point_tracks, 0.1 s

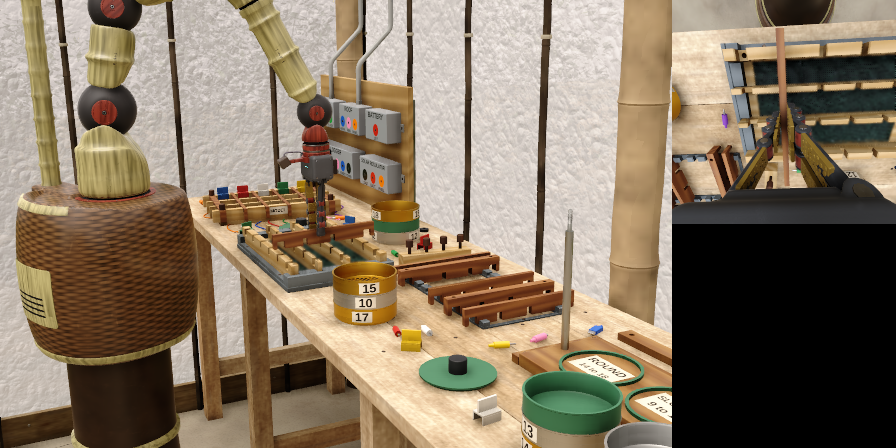R -41 8 1966, 3 97 24, -37 -21 90, 9. Base. Camera 605, -3 -97 -25
0: (316.2, 177.2, 1.936)
1: (320.3, 227.7, 1.953)
2: (316.0, 225.1, 1.979)
base: (0.000, 0.000, 0.000)

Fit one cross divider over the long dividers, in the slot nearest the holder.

0: (316.4, 180.3, 1.939)
1: (319.4, 230.3, 1.959)
2: (316.3, 228.4, 1.977)
